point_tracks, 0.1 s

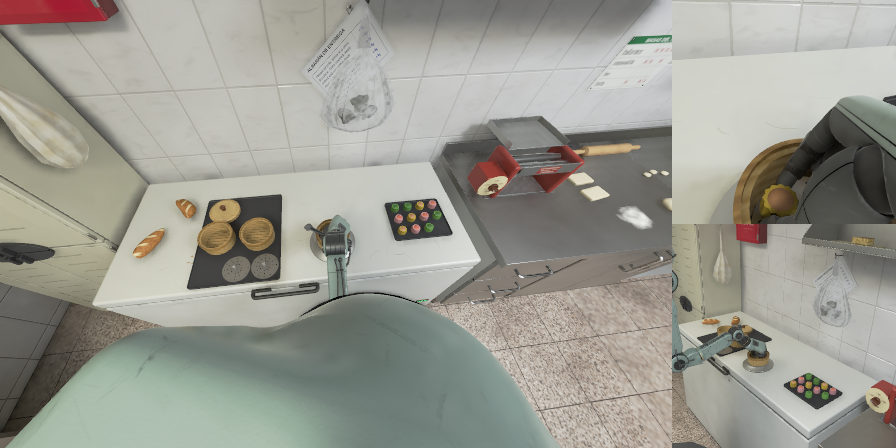R -39 33 932, -40 29 87, 55 -69 47, 15, tips 19 34 149, 20 82 150, 8 53 81, -13 50 72. Base. Head 26 56. Camera 847, 0 -56 -83
0: (337.3, 222.7, 0.827)
1: (323.2, 234.0, 0.924)
2: (328.0, 228.1, 0.940)
3: (0.019, 0.034, 0.149)
4: (0.020, 0.082, 0.150)
5: (0.008, 0.053, 0.081)
6: (-0.013, 0.050, 0.072)
base: (0.000, 0.000, 0.000)
head: (0.454, 0.975)

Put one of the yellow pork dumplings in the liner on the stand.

0: (337.3, 222.7, 0.827)
1: (322.6, 234.8, 0.921)
2: (328.6, 227.3, 0.942)
3: (0.019, 0.026, 0.149)
4: (0.019, 0.087, 0.150)
5: (0.008, 0.053, 0.083)
6: (-0.013, 0.049, 0.077)
